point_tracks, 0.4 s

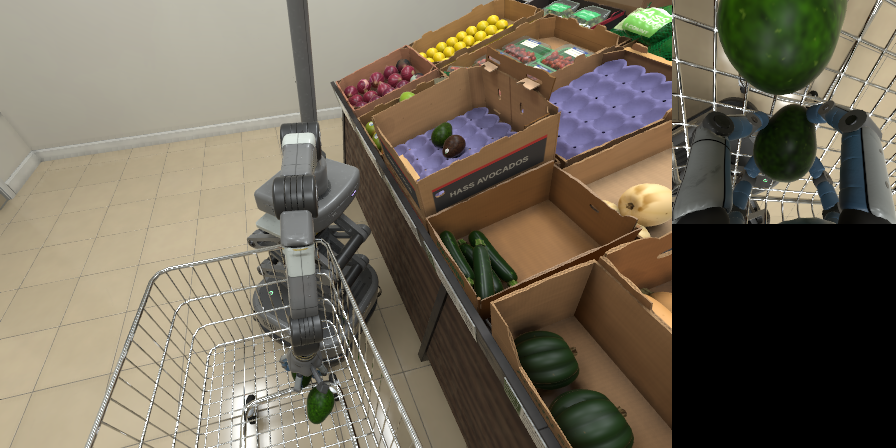R -82 382 828, -8 72 69, -97 -22 12, 56, tips 0 -28 122, 36 0 123, 0 41 123, -39 0 123. Camera 907, -4 -71 -70
0: (303.7, 350.2, 0.745)
1: (317.2, 374.9, 0.824)
2: (289.1, 366.8, 0.833)
3: (0.000, -0.028, 0.122)
4: (0.036, 0.000, 0.123)
5: (0.000, 0.041, 0.123)
6: (-0.039, 0.000, 0.123)

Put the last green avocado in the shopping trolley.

0: (303.6, 350.4, 0.746)
1: (322.8, 376.6, 0.822)
2: (283.6, 365.4, 0.835)
3: (0.000, -0.048, 0.123)
4: (0.049, 0.000, 0.123)
5: (0.000, 0.050, 0.123)
6: (-0.050, 0.000, 0.123)
